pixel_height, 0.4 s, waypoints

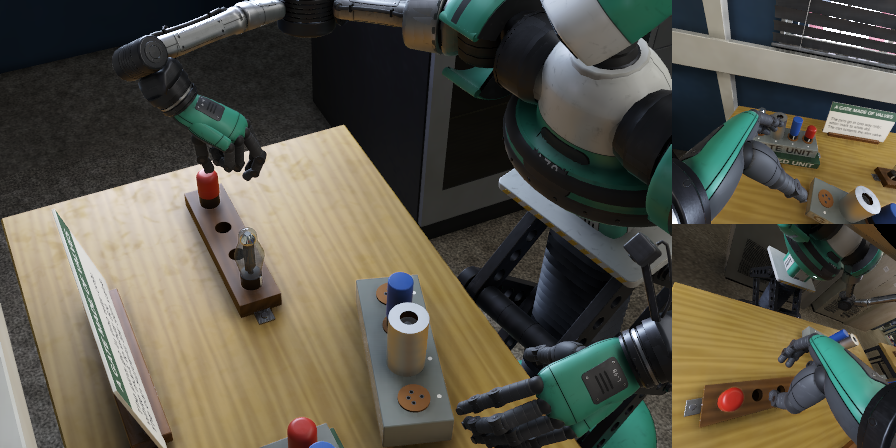R -163 939 1112, 1 100 0, 99 -1 -15, 45, tips 15 17 124, 24 77 126, 6 77 125, -10 40 66, -21 40 60. L 175 820 620, -58 68 45, 68 10 73, 96, tips 15 12 123, 21 -106 124, 4 -106 125, -13 -107 122, -28 -104 102. Base. Camera 1080, 0 69 72, 100 0 0

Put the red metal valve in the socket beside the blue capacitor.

R205160113501491501501t500500500m500500500r500500500l500500500 L502382259 B500500500
